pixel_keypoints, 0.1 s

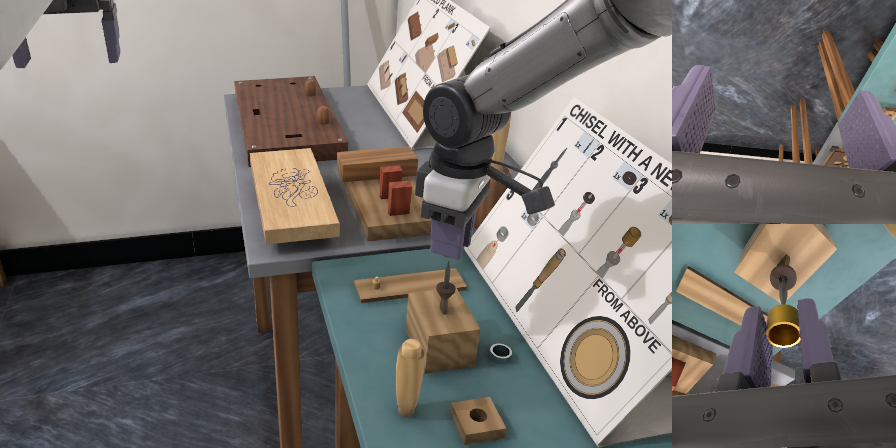R 144 20 810, -1 85 53, -48 46 -75, 23. L -322 -207 779, 0 85 53, 98 -10 17, 94. Camera 623, 0 -85 -53

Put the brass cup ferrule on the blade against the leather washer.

R624394501616518491610530511 L210110500
